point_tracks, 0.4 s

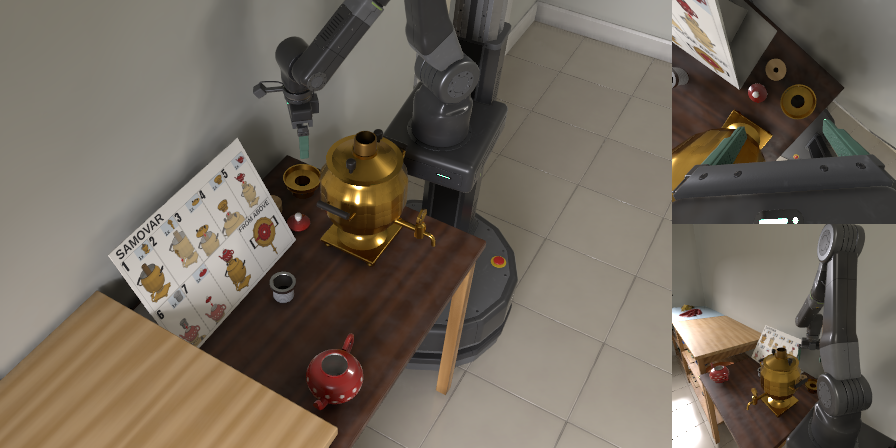R -85 -207 1859, 1 69 73, -19 -71 68, 110. Camera 1429, 0 -69 -73
0: (297.3, 95.6, 1.772)
1: (303.6, 154.0, 1.815)
2: (295.2, 119.3, 1.903)

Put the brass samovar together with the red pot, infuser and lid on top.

0: (298.2, 119.4, 1.864)
1: (304.6, 174.4, 1.907)
2: (295.2, 140.5, 1.994)
